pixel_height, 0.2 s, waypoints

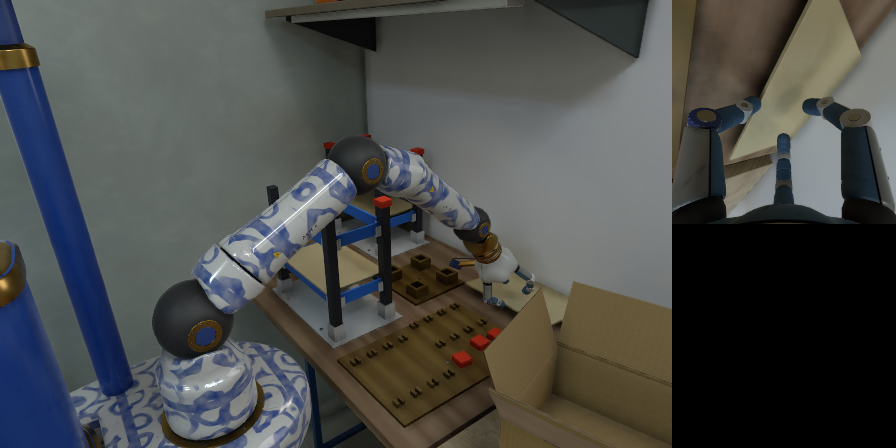R 365 605 954, 47 83 30, 70 -56 44, 53, tips 0 -38 147, 28 16 146, -29 16 146. Base. Camera 649, -3 40 92, 100 7 0

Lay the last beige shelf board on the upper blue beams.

R510283057512500483483t500517496i500500500m500500500
